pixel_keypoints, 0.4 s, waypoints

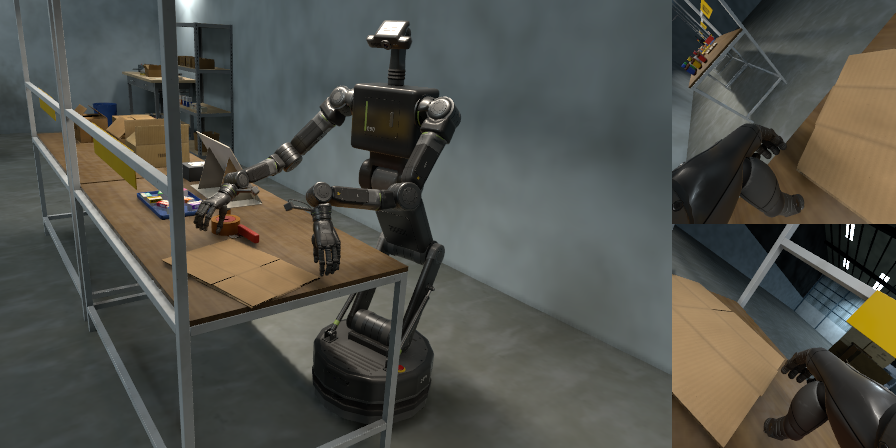R -438 17 1884, -22 97 -7, -36 -15 -92, 68, tips 15 5 125, 21 88 126, 4 89 125, -12 89 122, -27 88 109. L -50 129 1673, -7 91 40, -31 -40 86, 68, tips 15 -5 124, 21 -89 126, 4 -89 125, -13 -89 122, -27 -91 109. Base. Camera 1491, 5 -94 -32

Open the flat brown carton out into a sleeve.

R384466504382518501369514507t500500500i500500500m500500500r500500500l500503499 L484521507478562507486582507t500500500i501499500m500500500r500500500l500499500
